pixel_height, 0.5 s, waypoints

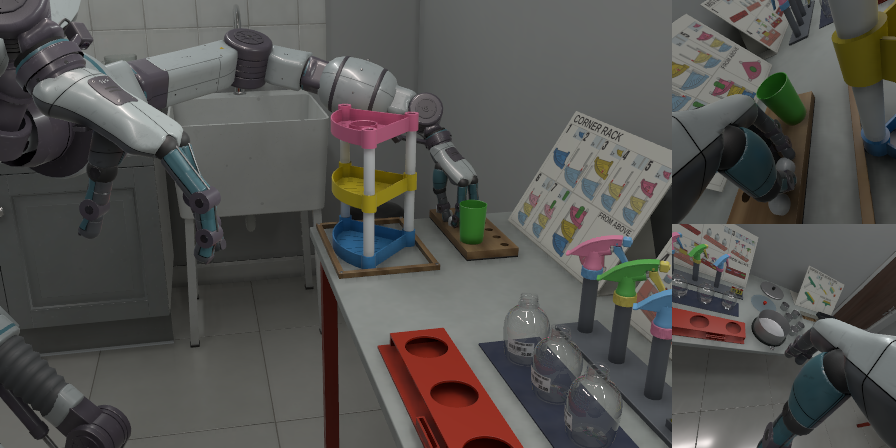R -195 266 694, 0 100 0, 94 0 -34, 119, tips 21 -14 152, 30 130 154, 6 130 155. L 265 582 1586, 1 100 0, -65 0 76, 15, tips 22 -39 153, 34 -73 155, 9 -75 154. Base. Camera 624, 0 35 94, 100 1 0

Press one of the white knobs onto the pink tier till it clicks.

R147230358t500500500 L453210056500500500486t502483495i498511496m499509497 B500500500
